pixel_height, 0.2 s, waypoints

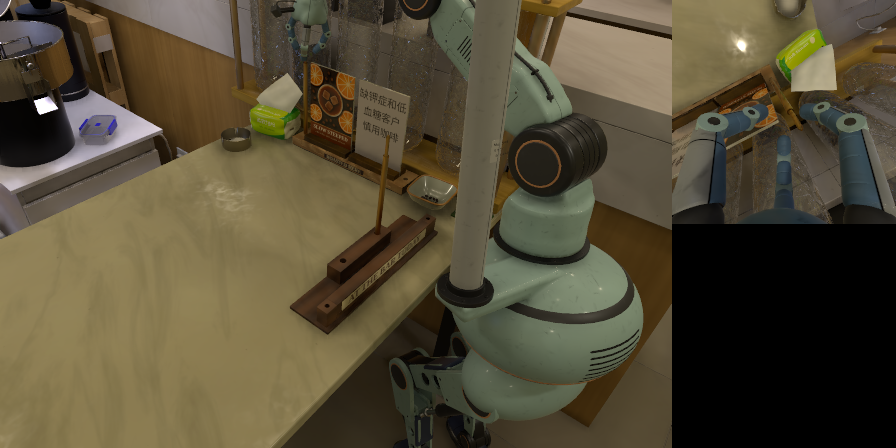R -63 464 1303, -12 97 21, 8 -20 98, 42, tips 0 -29 146, 25 14 147, -25 14 147. Base. Camera 749, 2 63 78, 100 -3 0

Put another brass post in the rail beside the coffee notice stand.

R305046301498501501503t500498500i502501500m500500500 B500500500
